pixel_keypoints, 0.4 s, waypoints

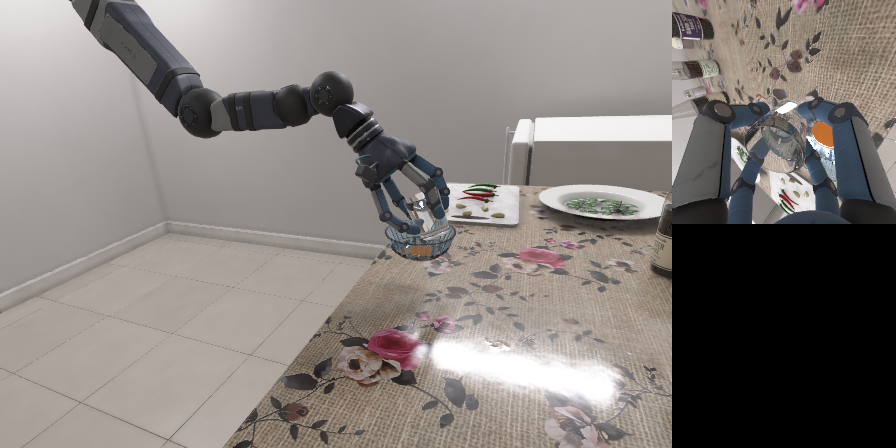R 151 -16 667, 63 78 4, -21 12 97, 49, tips 0 -34 146, 32 0 147, 0 32 146, -32 0 147. Camera 334, -7 -93 -35

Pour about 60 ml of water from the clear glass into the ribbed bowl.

R562396551616466567600476541t500511497i484501494m500485495r516498495
